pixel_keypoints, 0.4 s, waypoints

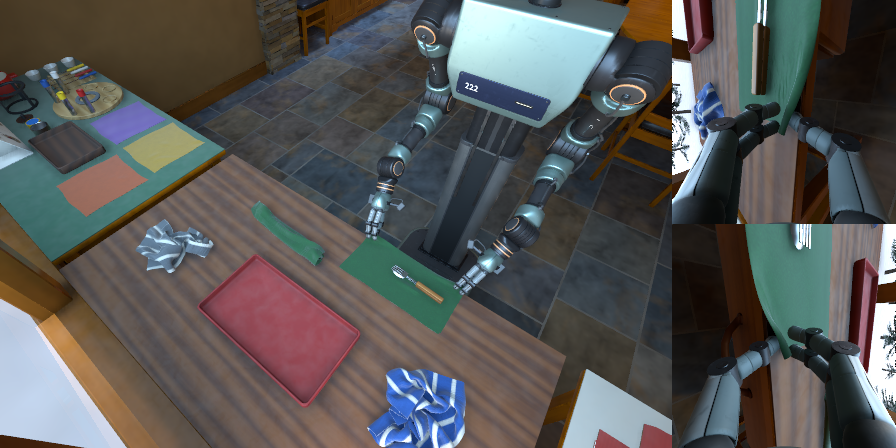R 129 37 1141, -23 97 11, -44 0 -90, 7, tips 0 -12 145, 12 12 146, -12 12 146. L 382 193 1017, -61 73 30, 44 0 90, 7, tips 0 12 145, 12 -12 146, -12 -12 146. Base. Camera 1724, 0 -62 -78

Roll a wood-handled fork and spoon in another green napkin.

R545465503538515499536515507t500508497i500494498m500494498 L652552503624593499623594507t500494498i500504499m500505499 B500500500
